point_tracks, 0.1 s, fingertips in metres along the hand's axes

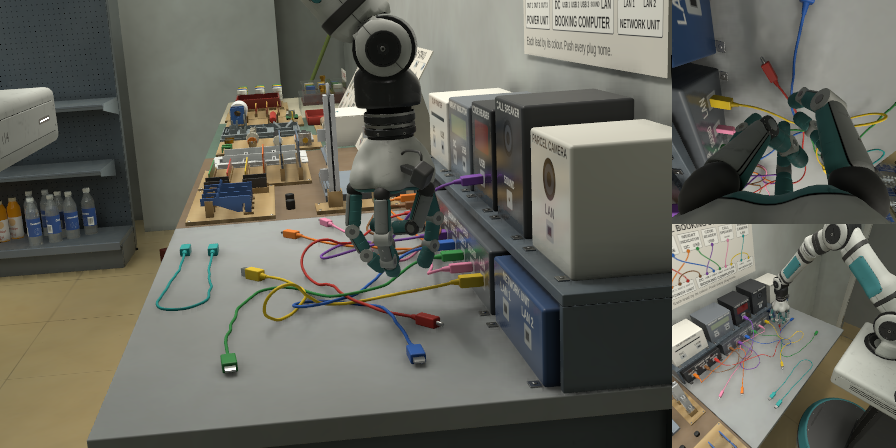R 74 42 1112, 7 97 23, -79 -8 61, 30, tips 0 28 100, 21 -7 147, 12 17 147, -12 17 147, -37 -12 152. Base. Camera 379, -7 -97 -23
0: (391.0, 159.6, 1.085)
1: (414.3, 260.6, 1.096)
2: (379.6, 256.1, 1.127)
3 thumb: (0.000, 0.028, 0.100)
4 index: (0.021, -0.007, 0.147)
5 middle: (0.012, 0.017, 0.147)
6 ring: (-0.012, 0.017, 0.147)
7 little: (-0.037, -0.012, 0.152)
base: (0.000, 0.000, 0.000)

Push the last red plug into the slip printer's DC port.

0: (394.6, 166.5, 1.083)
1: (418.0, 267.5, 1.094)
2: (384.3, 262.6, 1.126)
4 index: (0.021, -0.008, 0.147)
5 middle: (0.012, 0.017, 0.146)
7 little: (-0.024, -0.008, 0.149)
